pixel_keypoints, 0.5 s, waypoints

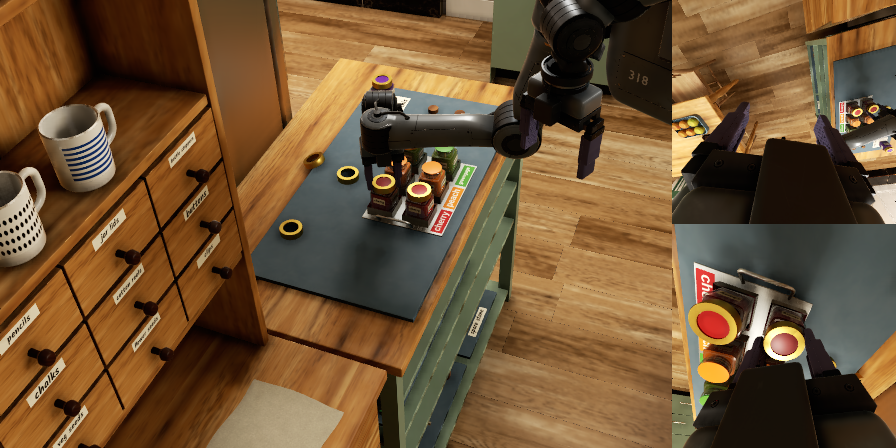R 111 -99 1931, 8 73 67, -99 12 -1, 54. L 329 -106 1236, 8 74 67, -65 -47 60, 94. Base. Camera 1333, -8 -74 -67

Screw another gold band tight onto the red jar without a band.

R544374500565433500527439500 L726291500 B500500500
